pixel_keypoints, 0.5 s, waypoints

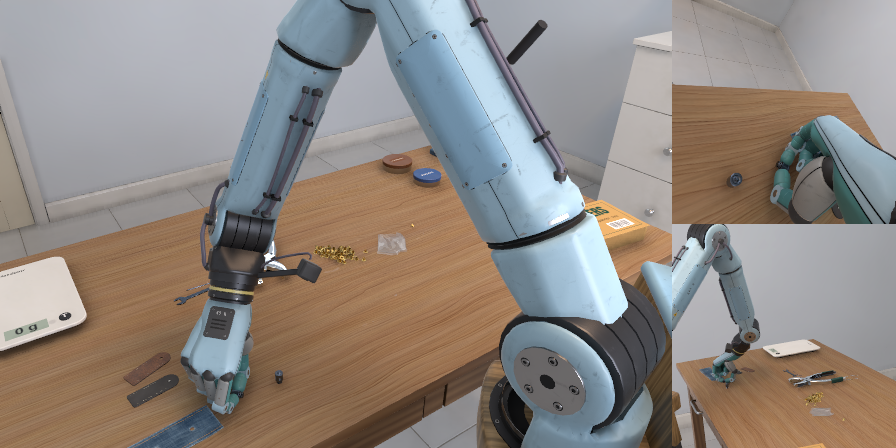R -138 238 758, 0 87 50, -25 49 -84, 0, tips 18 35 106, 19 56 107, 6 44 66, -10 40 59, -21 40 53. Camera 581, 0 -87 -50

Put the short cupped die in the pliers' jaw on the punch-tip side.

R389621491401721487395734493t501502499i500497499m500501499r499503498l500501499
